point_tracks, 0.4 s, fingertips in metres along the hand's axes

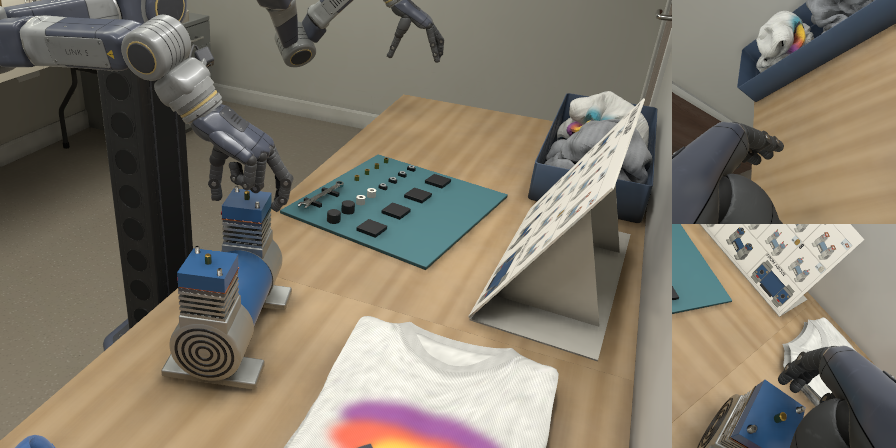R -127 -41 976, -5 87 49, 99 12 -11, 74, tips 15 2 125, 24 91 126, 6 91 125, -10 41 63, -22 40 57. L 196 -424 1709, -5 87 49, -99 -11 10, 96, tips 15 12 123, 21 -106 124, 4 -106 125, -13 -107 122, -28 -104 102. Base. Camera 1425, 5 -87 -49
0: (245.5, 115.7, 0.917)
1: (214.8, 190.9, 0.982)
2: (278.3, 198.7, 0.971)
3 thumb: (0.015, 0.002, 0.125)
4 index: (0.024, 0.091, 0.126)
5 middle: (0.006, 0.091, 0.125)
6 ring: (-0.010, 0.041, 0.063)
7 little: (-0.022, 0.040, 0.057)
10: (417.9, 5.2, 1.651)
11: (389.9, 52.3, 1.715)
12: (436.1, 56.2, 1.703)
13 thumb: (0.015, 0.012, 0.123)
14 index: (0.021, -0.106, 0.124)
15 middle: (0.004, -0.106, 0.125)
16 ring: (-0.013, -0.107, 0.122)
17 little: (-0.028, -0.104, 0.102)
base: (0.000, 0.000, 0.000)

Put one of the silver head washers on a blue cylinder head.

0: (245.4, 77.5, 0.892)
1: (213.6, 157.1, 0.957)
2: (279.2, 164.9, 0.946)
3 thumb: (0.015, 0.001, 0.125)
6 ring: (-0.010, 0.041, 0.065)
7 little: (-0.022, 0.039, 0.060)
10: (418.0, 5.2, 1.651)
11: (390.0, 52.3, 1.715)
12: (436.1, 56.2, 1.703)
